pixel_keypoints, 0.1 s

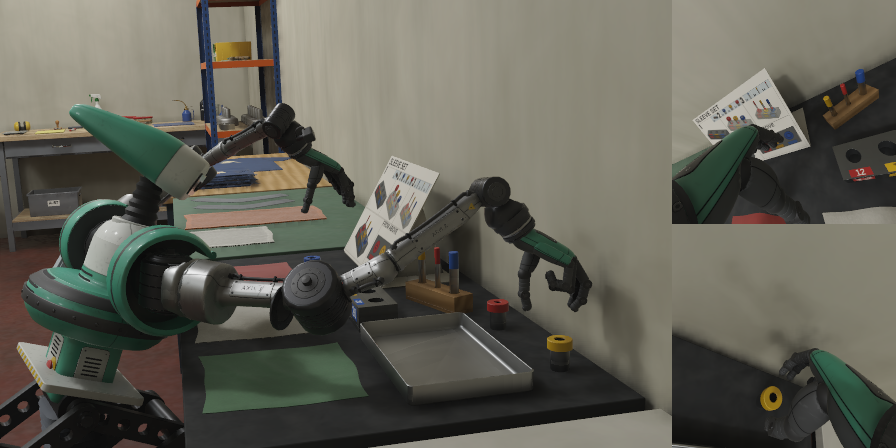R 362 133 1407, 4 98 19, 100 -3 -4, 62, tips 15 8 124, 24 85 125, 6 85 125, -10 40 67, -21 39 60. L -17 -43 1871, 4 98 19, -87 13 -48, 96, tips 15 12 123, 21 -106 124, 4 -106 125, -13 -107 122, -28 -104 102. Base. Camera 526, -5 -98 -19

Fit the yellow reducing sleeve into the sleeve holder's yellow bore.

R719517498693621500745620496t500500500i500500500m501500500r500500500l501500500 L489391500 B500500500
